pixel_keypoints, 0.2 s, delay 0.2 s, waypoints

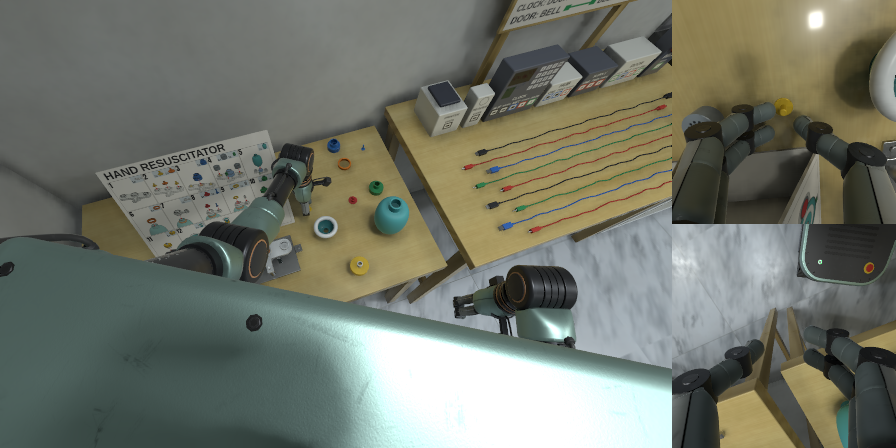R 313 196 667, 0 42 91, -100 -4 1, 35, tips 0 -27 146, 12 25 146, -12 25 146. L -95 -59 931, 0 42 91, 14 90 -42, 16, tips 0 17 145, 12 -16 147, -12 -16 147. Base. Camera 1573, 0 -42 -91

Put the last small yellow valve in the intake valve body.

R663613499648628499624626500t500500500i500501500m500501500 L465443511470482508469464512t500500500i500500500m500500500 B500500500
